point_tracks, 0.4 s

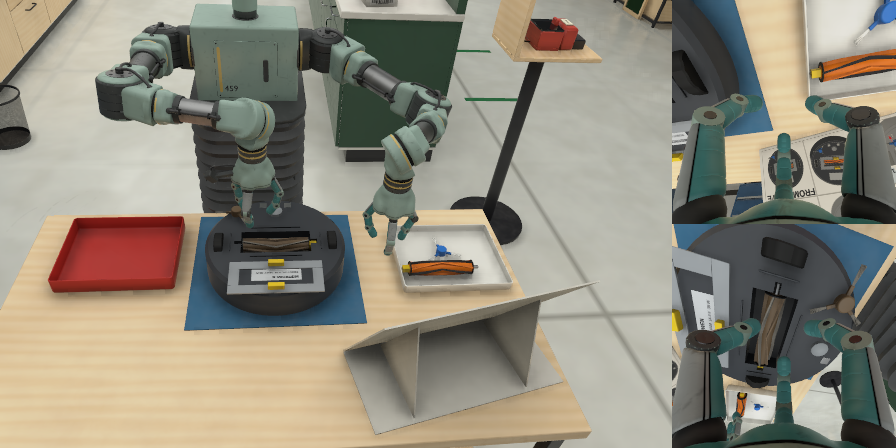R -186 -29 1188, -7 75 65, 16 -64 75, 56, tips 0 -38 147, 30 17 147, -30 17 147. L 118 34 1179, -7 76 65, 90 -24 37, 56, tips 0 36 147, 31 -18 146, -31 -18 147. Base. Camera 1720, 6 -76 -65
0: (252.0, 167.1, 1.110)
1: (249.0, 220.6, 1.160)
2: (258.4, 200.2, 1.217)
3: (0.000, -0.038, 0.147)
4: (0.030, 0.017, 0.147)
5: (-0.030, 0.017, 0.147)
10: (394.2, 196.0, 1.101)
11: (400.9, 233.7, 1.193)
12: (372.3, 242.1, 1.165)
13: (0.000, 0.036, 0.147)
14: (0.031, -0.018, 0.146)
15: (-0.031, -0.018, 0.147)
base: (0.000, 0.000, 0.000)

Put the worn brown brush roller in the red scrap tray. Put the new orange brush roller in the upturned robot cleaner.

0: (275.5, 179.4, 1.123)
1: (276.2, 231.3, 1.175)
2: (275.9, 212.1, 1.227)
3: (0.000, -0.034, 0.146)
4: (0.029, 0.017, 0.146)
5: (-0.029, 0.017, 0.146)
10: (429.3, 194.5, 1.114)
11: (425.7, 226.9, 1.218)
12: (413.4, 245.4, 1.166)
14: (0.032, -0.018, 0.146)
